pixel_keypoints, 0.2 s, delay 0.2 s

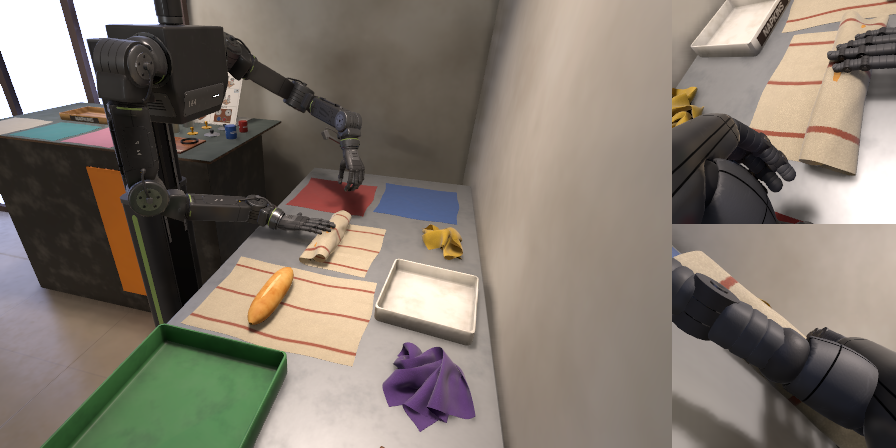R -69 53 1141, 54 80 27, 80 -39 -45, 81, tips 103 1 27, 22 121 81, 4 132 82, -15 122 82, -34 103 71. L 27 -130 1231, -28 81 51, -48 -58 66, 32, tips 13 -17 104, 17 -61 105, 3 -62 106, -10 -63 102, -23 -64 92. Base. Camera 1383, 3 -88 -48

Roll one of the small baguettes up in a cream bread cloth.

R460478496470534495494518499t500501499i500498502m500500500r500498501l500500500 L518390500504435497510445503t500499500i500500501m500500500r500500500l500500500 B500500500
